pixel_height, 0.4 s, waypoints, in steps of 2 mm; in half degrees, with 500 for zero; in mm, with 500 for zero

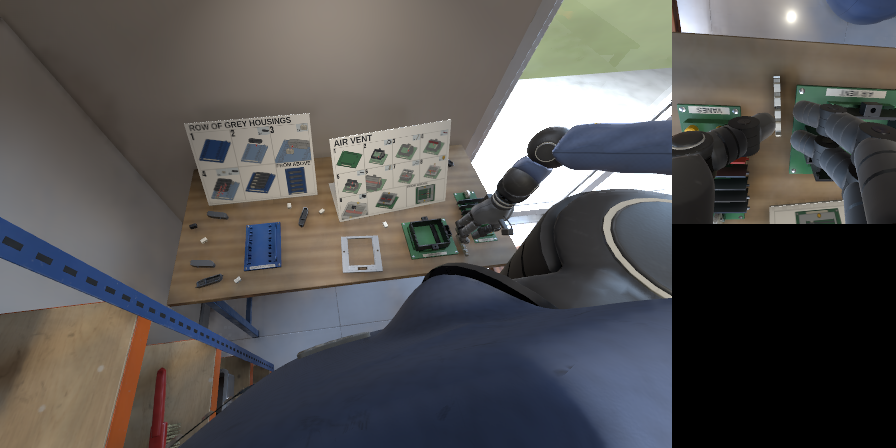R 434 782 449, -6 100 -1, -99 -6 -12, 15, tips 0 -20 176, 15 18 177, -15 18 177. Camera 1719, 0 85 53, 100 1 0

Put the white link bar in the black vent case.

R467240451500493500503t500499501i500502500m500502500
